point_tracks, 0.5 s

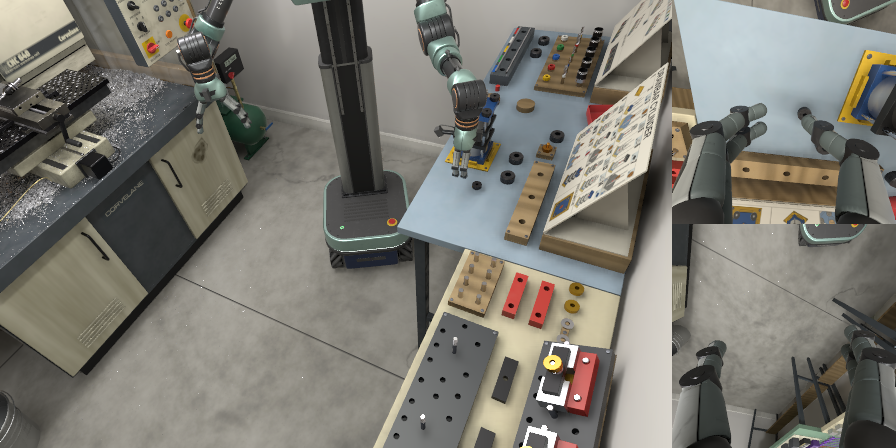R -336 -295 1371, 17 74 65, 98 -12 -12, 126, tips 0 -75 146, 12 74 147, -12 74 147. L 361 -162 1300, 15 65 74, 40 -73 56, 38, tips 0 28 145, 12 -27 146, -12 -27 147. Base. Camera 1866, -15 -66 -74
0: (208.3, 87.1, 1.292)
1: (199.4, 128.0, 1.379)
2: (246.0, 120.7, 1.362)
3: (0.000, -0.075, 0.146)
4: (0.012, 0.074, 0.147)
5: (-0.012, 0.074, 0.147)
10: (464.9, 131.9, 1.211)
11: (464.6, 159.2, 1.317)
12: (459.7, 172.6, 1.284)
13: (0.000, 0.028, 0.145)
14: (0.012, -0.027, 0.146)
15: (-0.012, -0.027, 0.147)
base: (0.000, 0.000, 0.000)

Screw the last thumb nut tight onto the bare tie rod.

0: (208.4, 87.0, 1.292)
1: (199.4, 128.0, 1.379)
2: (246.1, 120.6, 1.362)
10: (480.1, 137.5, 1.259)
11: (473.7, 163.4, 1.368)
12: (479.5, 176.4, 1.329)
15: (-0.012, -0.026, 0.146)
